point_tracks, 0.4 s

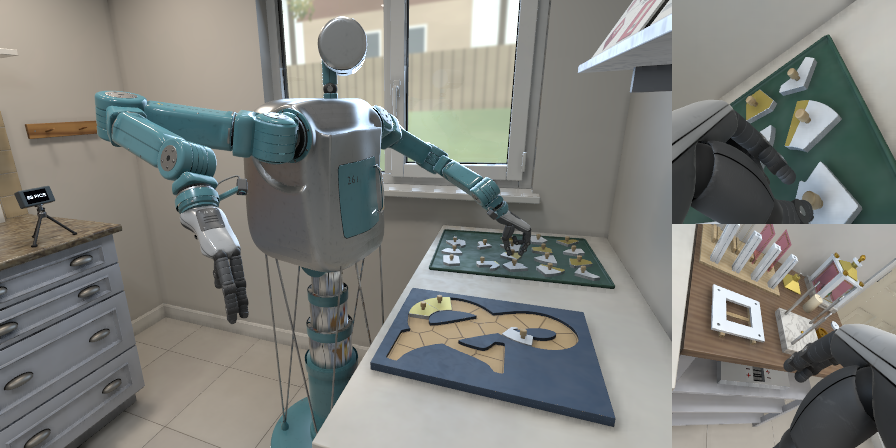R -165 110 605, 4 96 29, 49 23 -84, 96, tips 15 -12 123, 21 106 124, 4 106 125. L 572 89 1256, 4 96 29, -100 2 5, 9, tips 15 -30 124, 15 -64 126, 6 -43 74. Base. Camera 527, -4 -96 -28
0: (217.6, 219.3, 0.571)
1: (218.3, 281.0, 0.654)
2: (238.1, 310.1, 0.556)
3: (0.015, -0.012, 0.123)
4: (0.021, 0.106, 0.124)
5: (0.004, 0.106, 0.125)
10: (517.9, 214.5, 1.222)
11: (509.7, 250.9, 1.257)
12: (519.0, 250.7, 1.255)
13: (0.015, -0.030, 0.124)
14: (0.015, -0.064, 0.126)
15: (0.006, -0.043, 0.074)
base: (0.000, 0.000, 0.000)

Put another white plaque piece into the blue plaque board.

0: (217.7, 219.4, 0.570)
1: (218.5, 281.0, 0.653)
2: (238.3, 310.2, 0.556)
10: (517.3, 221.9, 1.229)
11: (509.4, 257.9, 1.264)
12: (518.3, 257.7, 1.262)
13: (0.015, -0.031, 0.124)
14: (0.015, -0.062, 0.126)
